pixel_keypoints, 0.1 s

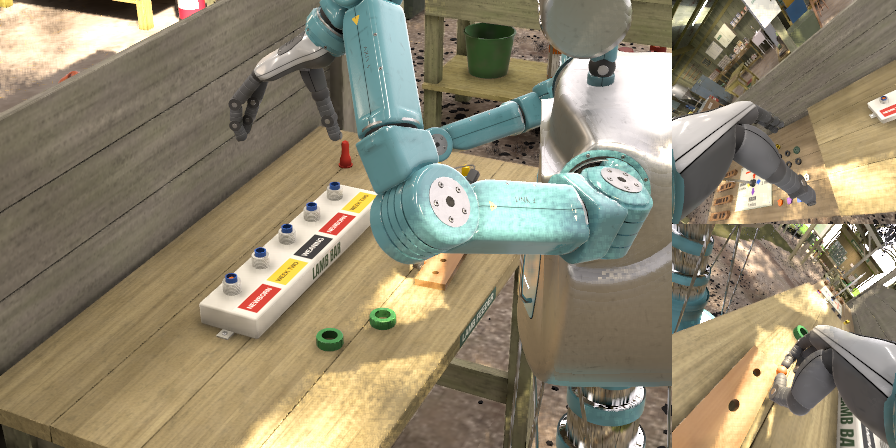R 159 75 2029, 2 87 49, -35 46 -82, 3, tips 18 33 106, 19 58 108, 6 43 69. L -60 -120 1368, 2 87 49, 99 6 -15, 96, tips 15 12 123, 21 -106 124, 4 -106 125. Base. Camera 1087, -2 -87 -48

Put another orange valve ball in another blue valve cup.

R558466496560547495556554498t500505498i501494497m500500497 L448223500 B500500500
